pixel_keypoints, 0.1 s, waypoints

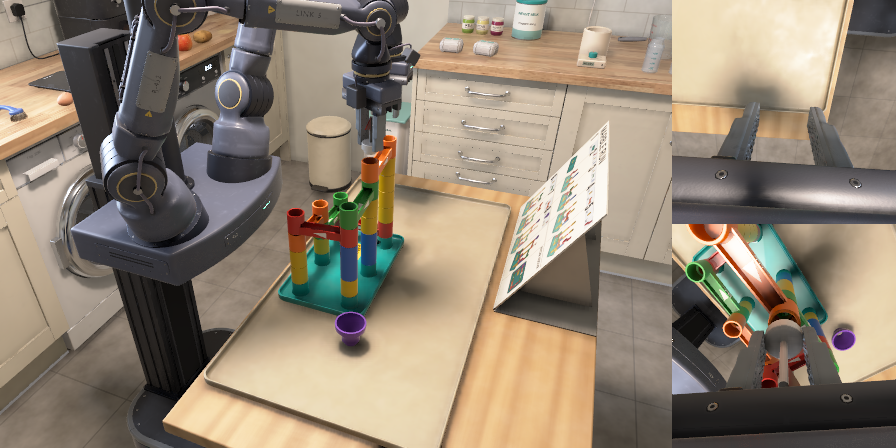R 64 -155 1038, 2 84 55, 60 43 -67, 32. L 113 -263 1286, 2 84 55, -92 -20 34, 42. Base. Camera 761, -2 -84 -55

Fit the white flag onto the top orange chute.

R534287503526375500540385506 L549252501535327501560332501 B500500500
